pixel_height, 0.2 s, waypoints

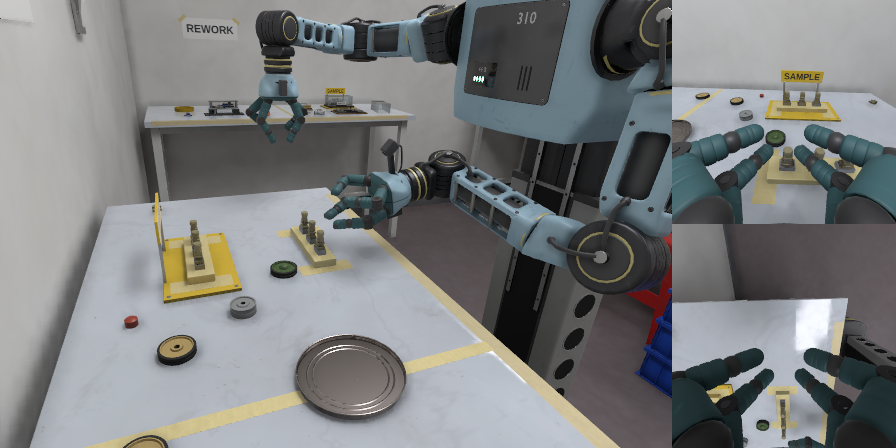R -123 188 935, 0 100 0, 94 0 35, 34, tips 19 -25 110, 19 25 110, -19 20 131, -19 -19 131. L 7 248 639, -91 20 -37, -38 -2 92, 34, tips 19 25 110, 19 -25 109, -19 -20 131, -19 19 130. Base. Camera 343, 1 40 92, 100 -4 0

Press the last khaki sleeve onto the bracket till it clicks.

R278135154500500500499t500500500i500500500m500500500r500500500 L334208094500500500501t500500500i500500500m500501500r500500501 B500500500
